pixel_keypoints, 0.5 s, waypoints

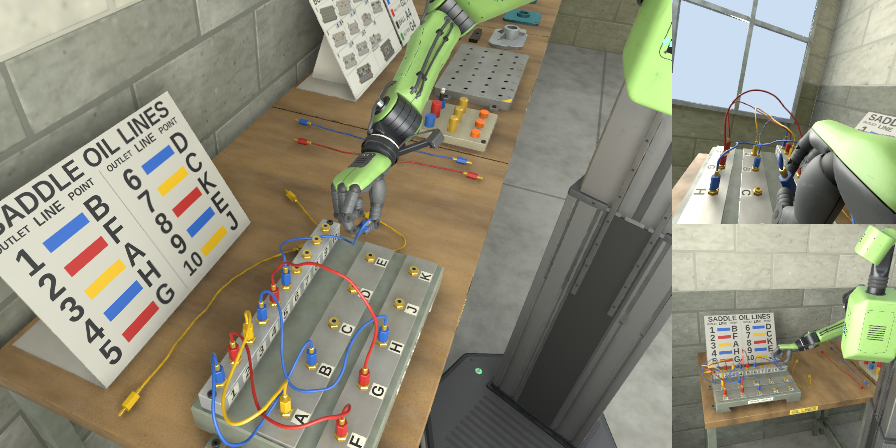R 38 20 822, -3 100 9, -68 5 -73, 1, tips 16 34 106, 19 56 108, 7 45 63, -10 43 56. Base. Camera 706, 3 -76 -65

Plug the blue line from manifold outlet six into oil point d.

R522407478523524454513523468t504521488i504481488m500500500r500500500 B500500500
